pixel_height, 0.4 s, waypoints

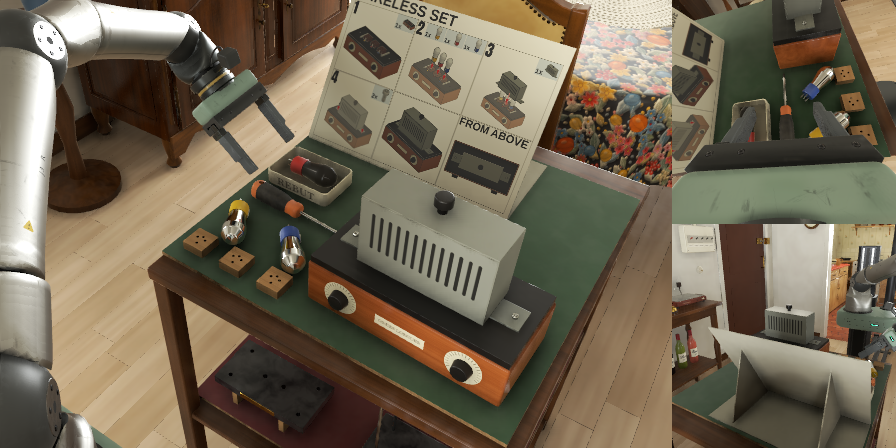R -86 662 915, 64 67 -37, -58 11 -81, 83. Camera 794, 2 67 75, 100 -3 0

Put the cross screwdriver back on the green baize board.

R252126187557507539527
